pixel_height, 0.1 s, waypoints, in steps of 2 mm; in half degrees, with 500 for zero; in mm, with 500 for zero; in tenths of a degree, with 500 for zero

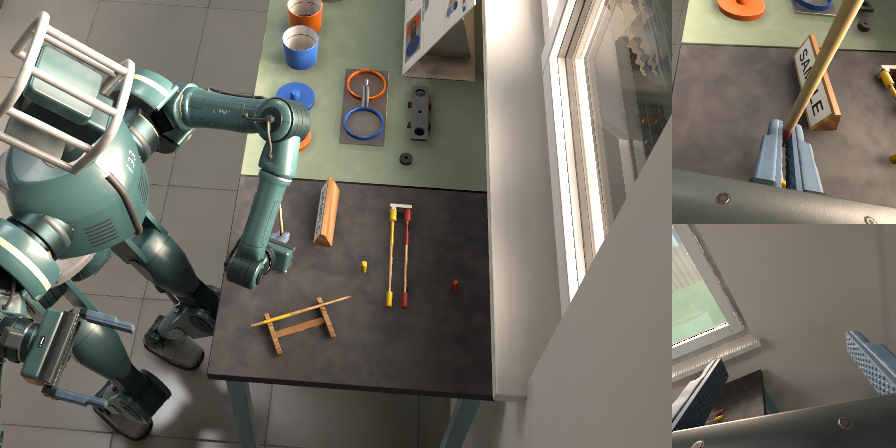R -317 1205 523, 97 11 -22, -23 12 -97, 110. L -89 1574 985, 30 59 75, 93 0 -37, 6. Base. Camera 2466, 2 84 54, 100 -2 0

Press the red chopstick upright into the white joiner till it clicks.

R112363630 L281239438499500500494 B500500500
